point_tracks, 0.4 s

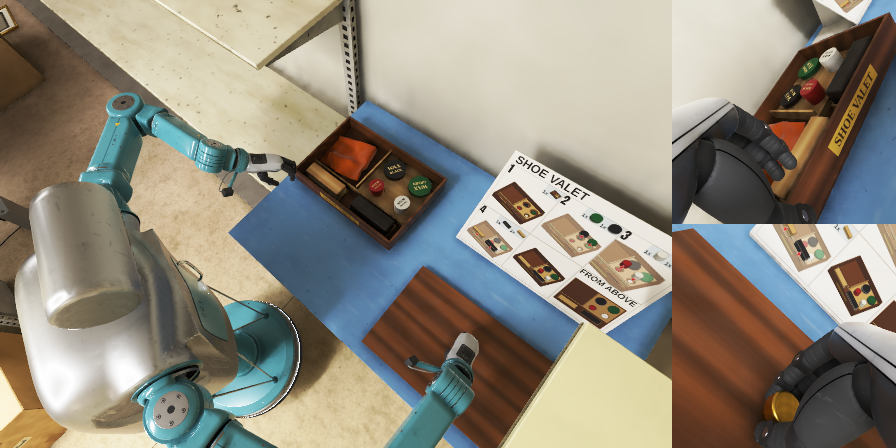R 298 317 877, 11 40 91, 67 -70 23, 16, tips 15 28 124, 22 60 126, 4 58 125. L -154 -130 1028, 30 33 89, -92 37 17, 34, tips 15 -22 124, 21 -71 125, 5 -71 125. Base. Camera 987, -11 -40 -91
0: (465.0, 345.8, 0.768)
1: (449.9, 355.5, 0.873)
2: (458.5, 344.1, 0.881)
3: (0.015, 0.028, 0.124)
4: (0.022, 0.060, 0.126)
5: (0.004, 0.058, 0.125)
10: (262.6, 158.1, 0.921)
11: (274.2, 182.1, 1.033)
12: (290.5, 174.9, 1.024)
13: (0.015, -0.022, 0.124)
14: (0.021, -0.071, 0.125)
15: (0.005, -0.071, 0.125)
base: (0.000, 0.000, 0.000)

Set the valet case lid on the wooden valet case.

0: (465.2, 345.8, 0.765)
1: (451.9, 353.1, 0.872)
2: (457.0, 346.3, 0.877)
3: (0.016, 0.037, 0.122)
4: (0.021, 0.051, 0.123)
5: (0.004, 0.055, 0.124)
10: (262.5, 158.1, 0.921)
11: (274.0, 182.1, 1.033)
12: (290.5, 174.9, 1.024)
